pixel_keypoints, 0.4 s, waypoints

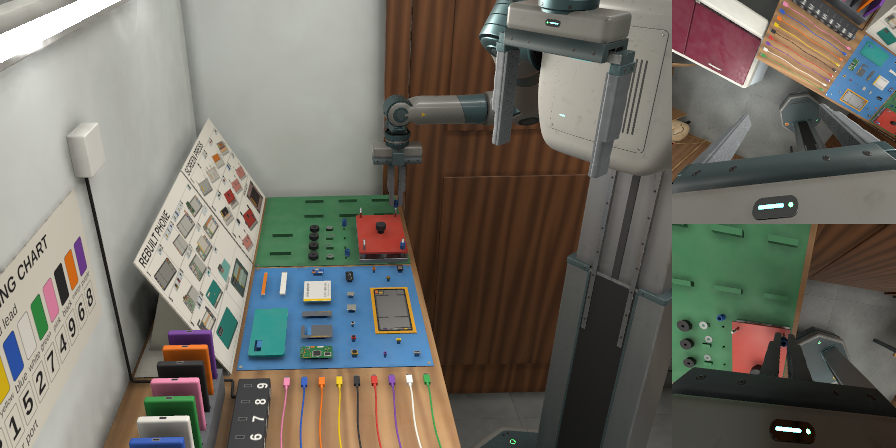R 166 -65 1783, 2 89 46, 100 -3 1, 12. L 258 -92 781, 2 89 46, -62 -35 70, 128. Base. Camera 843, -2 -89 -46

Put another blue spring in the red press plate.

R556413505554472505561472504 L723238500 B500500500
